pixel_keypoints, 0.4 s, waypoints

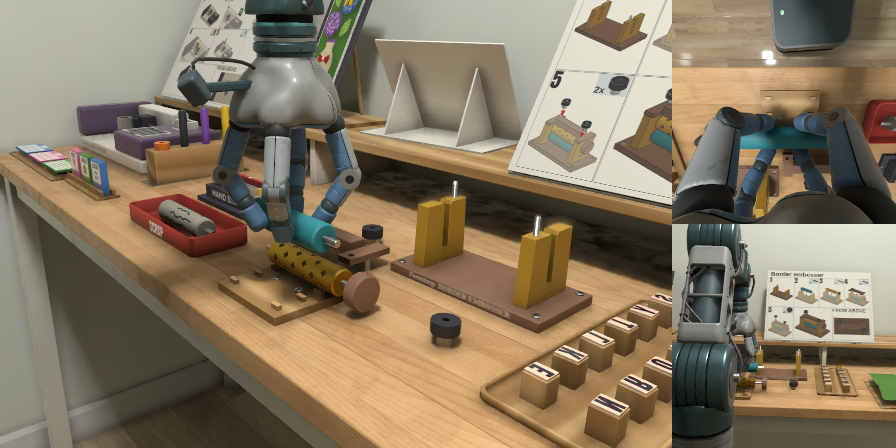R -48 -8 615, -1 95 32, 9 -32 94, 41, tips 0 -31 157, 31 0 157, 0 30 157, -30 0 157. Base. Camera 280, 1 -95 -32

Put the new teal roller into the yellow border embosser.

R541242500537432511538416488t500515494i478499490m501480490r520499490 B500500500
